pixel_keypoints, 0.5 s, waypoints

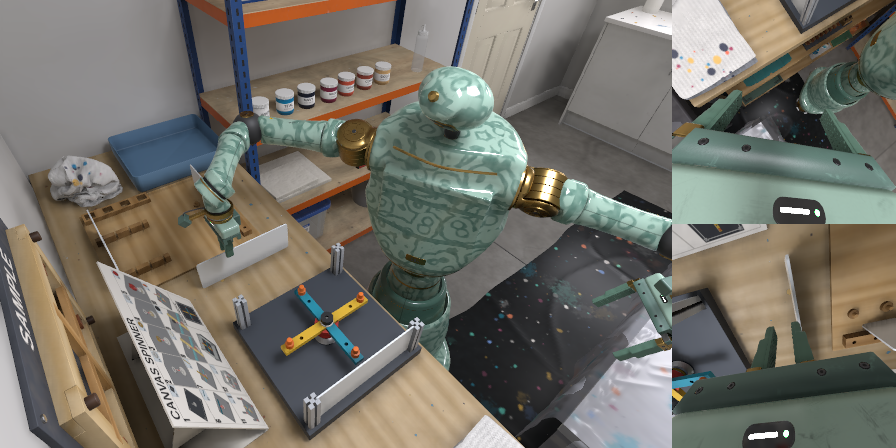R -294 67 1080, -5 73 69, -61 -57 55, 22. L 538 201 786, -59 53 61, 13 -68 72, 110. Base. Camera 934, 4 -73 -68

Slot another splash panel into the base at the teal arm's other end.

R402477555411531552404518551 L839614500 B500500500
